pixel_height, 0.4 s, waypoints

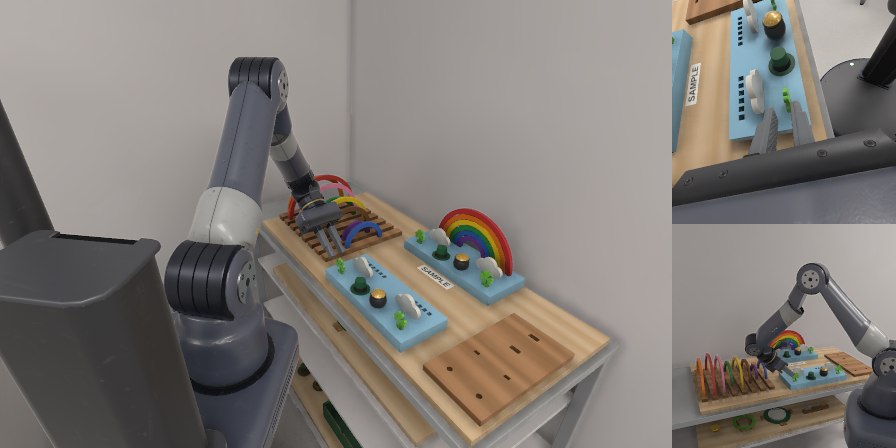R -7 547 835, 43 67 -60, -81 0 -58, 19. Base. Camera 640, -1 49 87, 100 1 0

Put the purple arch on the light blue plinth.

R333237104499449500503
